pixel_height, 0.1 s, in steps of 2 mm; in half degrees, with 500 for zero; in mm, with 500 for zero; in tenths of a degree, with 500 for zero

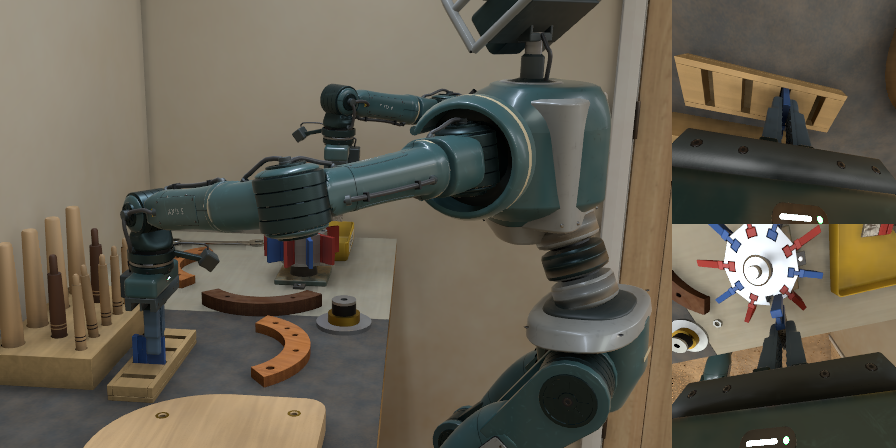R 5 361 1600, -2 100 3, 9 -3 100, 7. L -271 477 1107, -1 100 0, -10 0 -99, 7. Base. Camera 1271, 0 25 97, 100 -1 0

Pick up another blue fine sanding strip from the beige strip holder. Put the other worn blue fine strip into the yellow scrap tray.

R334192456512499506493 L155343397500500500493 B500500500
